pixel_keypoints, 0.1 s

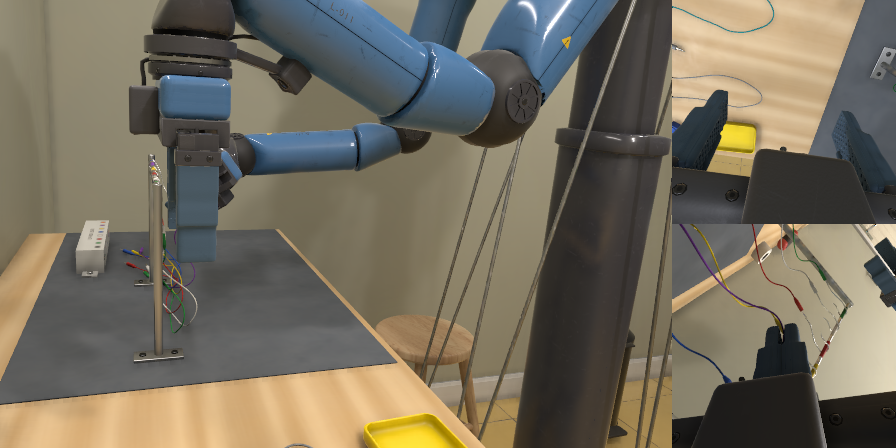R -223 -26 808, -20 42 -88, 82 -41 -39, 3. L -122 4 473, -7 97 23, -33 -24 91, 94. Base. Camera 319, 6 -97 -23

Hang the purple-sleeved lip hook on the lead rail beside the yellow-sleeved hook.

R377427500328485510360457490 L355286500 B500500500
